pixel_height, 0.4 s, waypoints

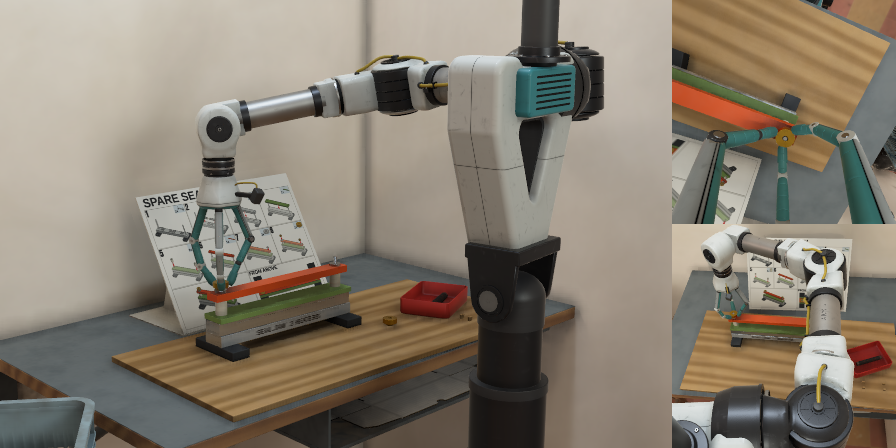R -214 524 1853, 0 100 0, -83 0 -56, 24, tips 0 -17 198, 18 9 199, -17 7 199. Base. Camera 674, 0 22 98, 100 0 0

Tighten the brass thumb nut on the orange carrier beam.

R220281149500500500506t500497500i503502500m497501500 B500499500
